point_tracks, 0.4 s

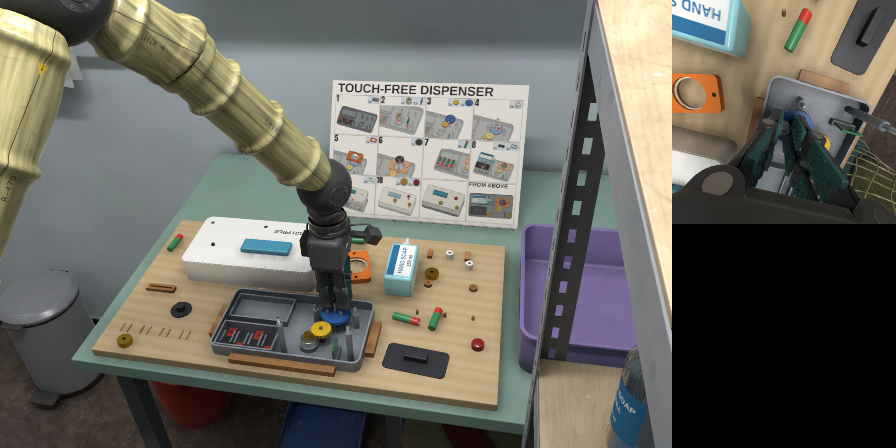R 0 125 1151, 8 80 59, -24 59 -77, 14. Base. Camera 866, -8 -80 -59
0: (329.2, 240.4, 1.080)
1: (337.3, 287.3, 1.165)
2: (332.6, 300.4, 1.138)
base: (0.000, 0.000, 0.000)

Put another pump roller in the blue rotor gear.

0: (329.7, 231.9, 1.072)
1: (338.1, 278.6, 1.159)
2: (332.8, 293.9, 1.128)
